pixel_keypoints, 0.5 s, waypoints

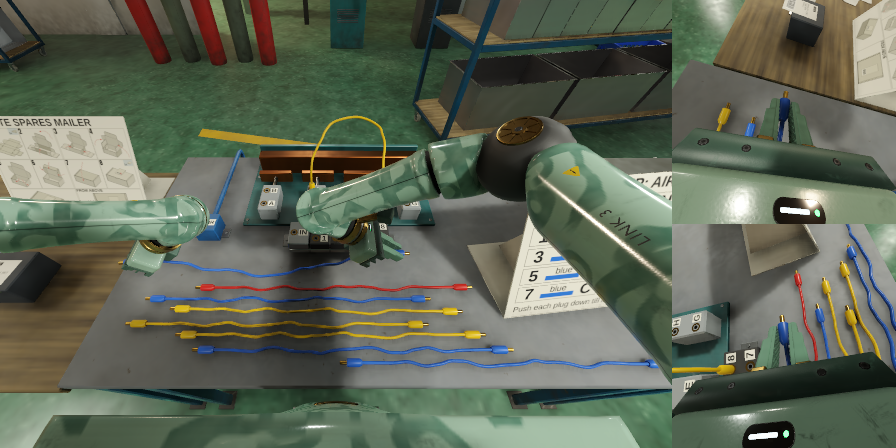R 129 60 557, 75 39 53, 2 79 -61, 14. L -426 76 539, -78 41 48, -5 -80 60, 14. Base. Head 0 52. Camera 573, 0 -62 -78

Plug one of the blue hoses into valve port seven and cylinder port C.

R562448375571507426570518440 L329425405337484462334495477 B500500500 E500500
